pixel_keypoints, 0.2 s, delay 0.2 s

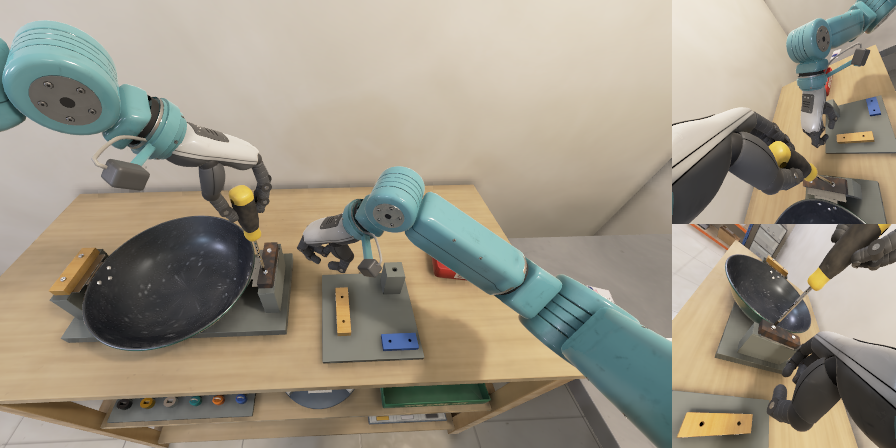R -21 80 528, 0 70 72, -90 -31 31, 6, tips 17 32 106, 18 63 108, 6 43 75. L -135 -25 408, 0 70 72, -76 47 -46, 23, tips 16 -26 124, 24 -65 126, 6 -63 126. Base. Head -3 46. Camera 576, 0 -70 -72

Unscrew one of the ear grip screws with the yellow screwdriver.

R486495500493563502483557498t500499500i500500500m500500500 L382361497398473524416474473t503478493i498513496m500509497 B500500500
